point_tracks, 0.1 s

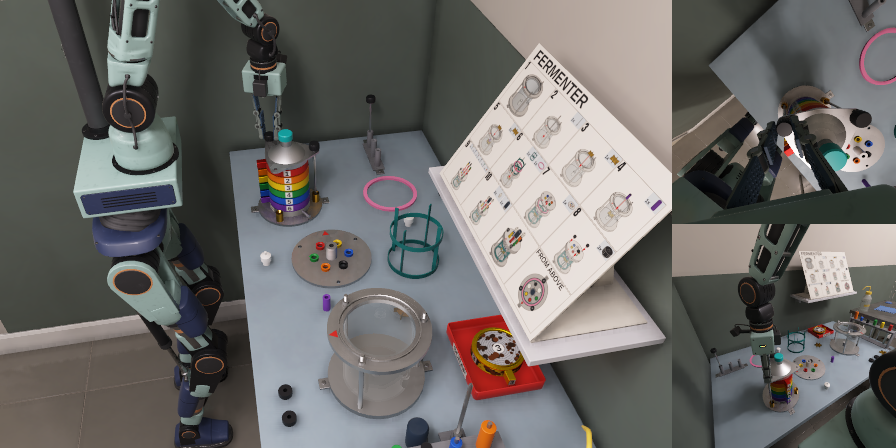R -173 -243 1560, 0 74 67, 98 12 -14, 25. Base. Camera 1065, 0 -75 -67
0: (264.8, 88.5, 1.480)
1: (260.0, 128.7, 1.563)
2: (276.8, 130.5, 1.557)
base: (0.000, 0.000, 0.000)

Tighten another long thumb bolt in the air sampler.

0: (265.5, 87.9, 1.478)
1: (265.6, 128.6, 1.560)
2: (272.5, 130.1, 1.555)
